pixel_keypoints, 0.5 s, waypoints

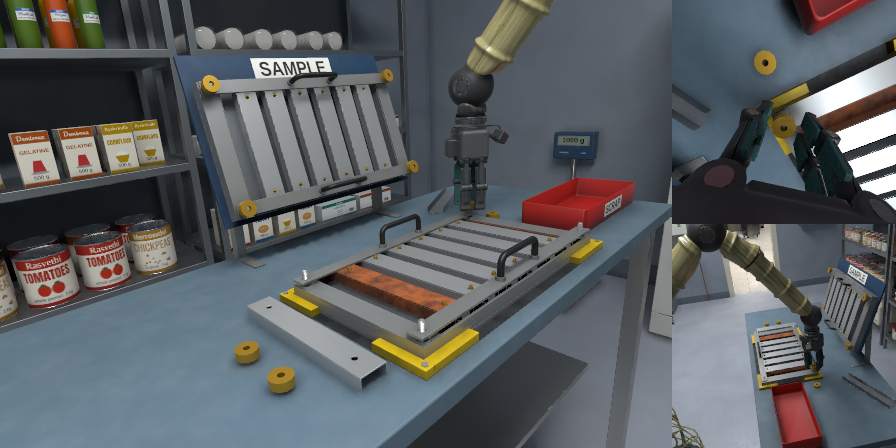R 286 -54 899, 8 95 29, -4 29 -96, 40. Base. Camera 295, -8 -95 -29

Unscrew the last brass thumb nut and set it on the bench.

R632377501628458491635465511 B500500500
